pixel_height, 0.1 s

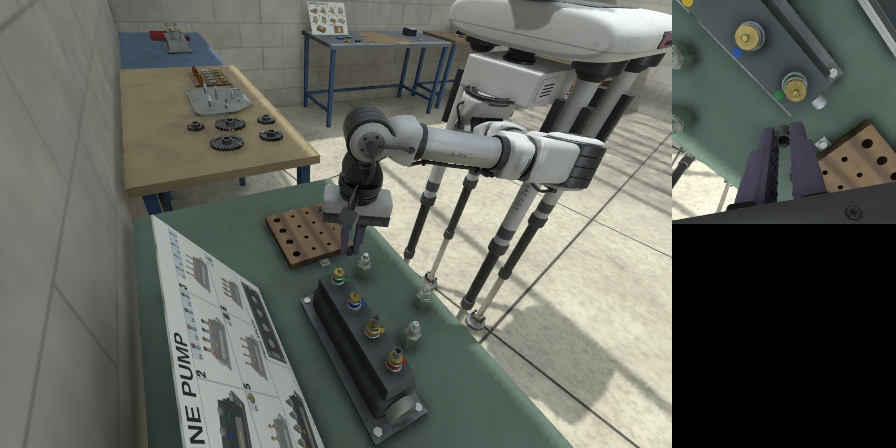R 59 409 429, 0 100 1, -100 0 3, 11. Base. Camera 596, 5 64 77, 100 -8 0

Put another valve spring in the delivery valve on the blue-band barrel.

R355262193499500500489
